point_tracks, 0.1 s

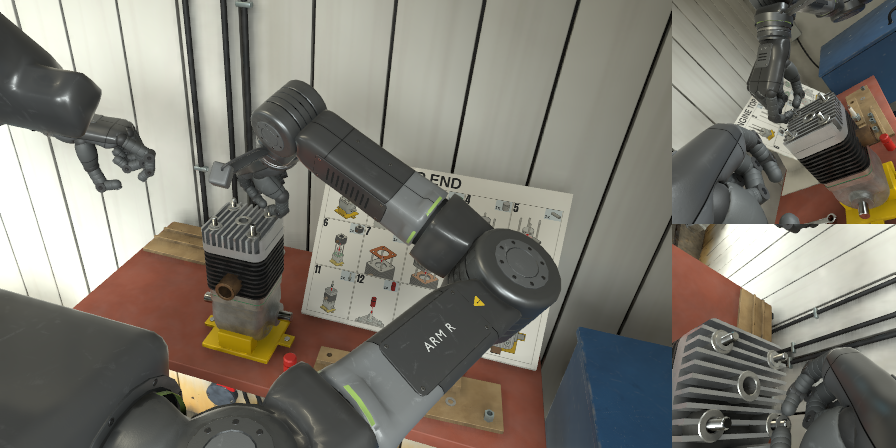R -102 -21 784, 18 71 68, -68 -41 61, 3, tips 18 33 106, 19 59 107, 7 44 64, -10 42 57, -22 41 52. L -315 -59 779, 33 81 49, -94 29 16, 17, tips 17 -24 106, 17 -69 108, 6 -43 74, -10 -41 66, -22 -39 60. Base. Camera 633, 5 -85 -52
0: (247.2, 147.6, 0.702)
1: (274.5, 212.6, 0.777)
2: (265.6, 206.8, 0.791)
3: (0.018, 0.033, 0.106)
4: (0.019, 0.059, 0.107)
5: (0.007, 0.044, 0.064)
6: (-0.010, 0.042, 0.057)
7: (-0.022, 0.041, 0.052)
10: (89.1, 115.2, 0.720)
11: (122.7, 188.9, 0.782)
12: (143.6, 181.8, 0.776)
13: (0.017, -0.024, 0.106)
14: (0.017, -0.069, 0.108)
15: (0.006, -0.043, 0.074)
16: (-0.010, -0.041, 0.066)
17: (-0.022, -0.039, 0.060)
base: (0.000, 0.000, 0.000)

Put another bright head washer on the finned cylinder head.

0: (247.3, 148.3, 0.703)
1: (273.9, 212.8, 0.779)
2: (266.2, 207.8, 0.791)
3: (0.018, 0.036, 0.105)
4: (0.019, 0.055, 0.106)
6: (-0.010, 0.042, 0.058)
7: (-0.021, 0.041, 0.052)
10: (89.3, 115.2, 0.720)
11: (122.6, 189.0, 0.782)
12: (143.8, 181.7, 0.776)
17: (-0.021, -0.039, 0.060)
